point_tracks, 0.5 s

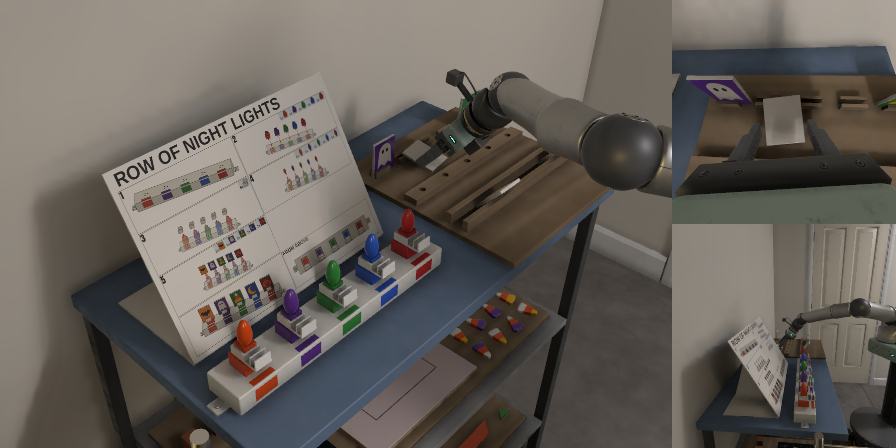R 191 -139 1509, -50 38 78, 62 -48 62, 65. Base. Camera 1703, 0 -80 -61
0: (472.3, 122.0, 1.415)
1: (421.1, 161.1, 1.482)
2: (444.7, 142.4, 1.535)
base: (0.000, 0.000, 0.000)

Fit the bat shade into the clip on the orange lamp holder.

0: (470.2, 125.6, 1.422)
1: (419.3, 164.3, 1.489)
2: (442.9, 145.6, 1.542)
